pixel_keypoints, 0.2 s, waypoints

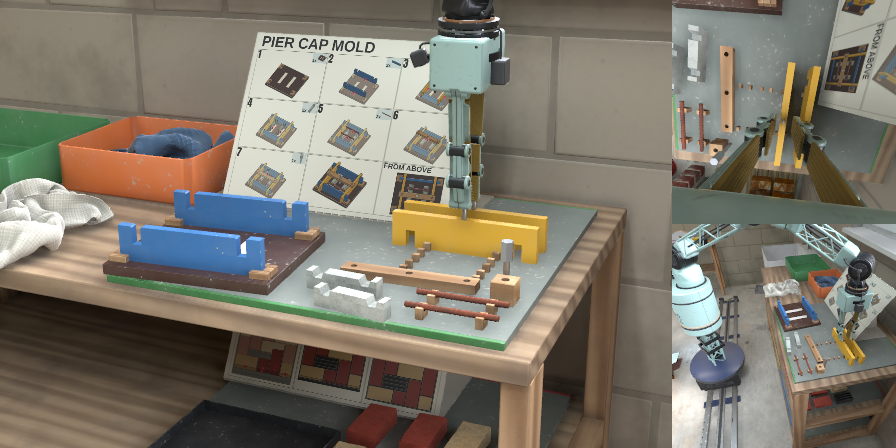R 199 -54 1617, 2 94 33, 42 -31 85, 32. Base. Camera 603, -2 -94 -33

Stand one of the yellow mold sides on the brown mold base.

R629360506 B500500500
